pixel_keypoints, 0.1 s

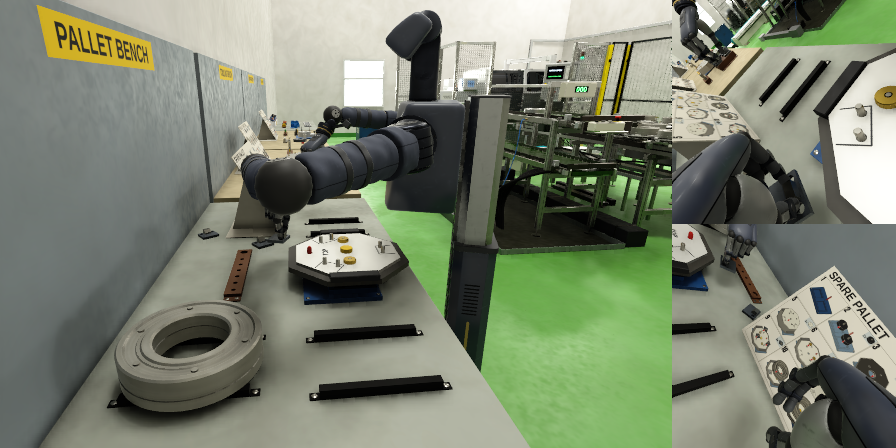R -80 -199 1487, 1 95 32, -75 22 -62, 22, tips 15 28 124, 24 65 125, 7 65 125, -10 40 66, -21 39 60. L -148 23 1091, 0 95 32, -24 31 -92, 4, tips 15 -34 123, 15 -62 125, 7 -45 63, -10 -41 57, -22 -41 51. Base. Camera 463, 0 -95 -32

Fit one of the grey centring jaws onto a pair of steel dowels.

R477371500483418502472421498i500500500m500500500r500500500l500501499 L457432491456497496459495488t506459477i509540476m500500500r500500500l501501500
